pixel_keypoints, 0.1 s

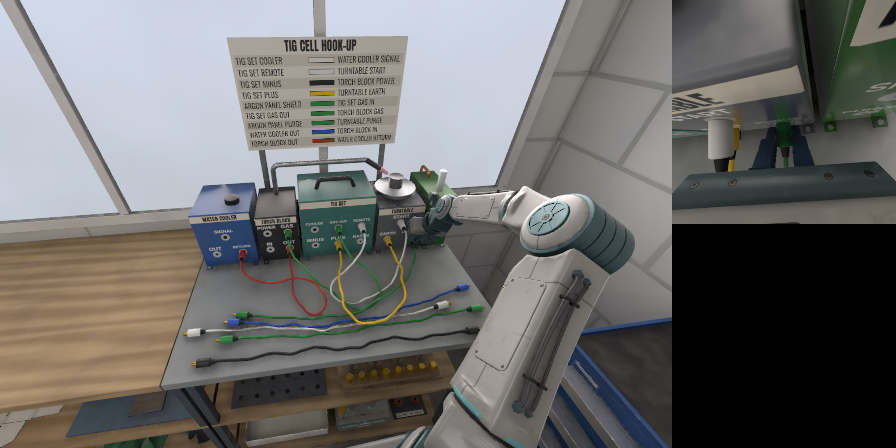R 252 50 933, -25 39 89, 97 9 23, 17. Base. Head -11 37. Camera 653, 0 -80 -60

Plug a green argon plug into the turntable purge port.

R593500500567520498581521502 B500500500
